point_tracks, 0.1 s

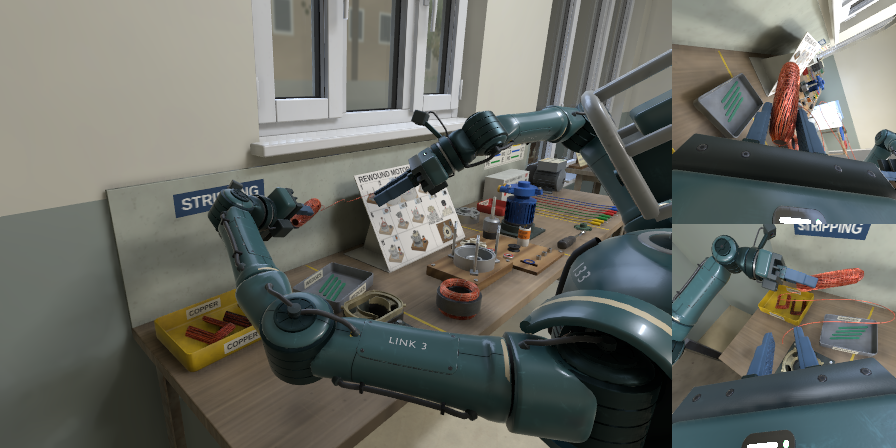R 84 -51 764, -82 50 28, 12 -32 94, 28. L -76 -15 879, 50 4 86, 69 -62 -37, 34. Base. Camera 521, 0 -95 -32
0: (436.9, 160.8, 0.731)
1: (379.7, 199.0, 0.742)
2: (380.2, 192.4, 0.787)
10: (263.5, 213.0, 0.775)
11: (308.1, 208.3, 0.869)
12: (291.7, 224.0, 0.889)
base: (0.000, 0.000, 0.000)

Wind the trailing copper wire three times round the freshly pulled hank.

0: (436.9, 160.9, 0.731)
1: (379.9, 197.0, 0.755)
2: (380.1, 194.3, 0.774)
10: (263.5, 212.8, 0.774)
11: (303.0, 212.8, 0.874)
12: (296.9, 218.7, 0.882)
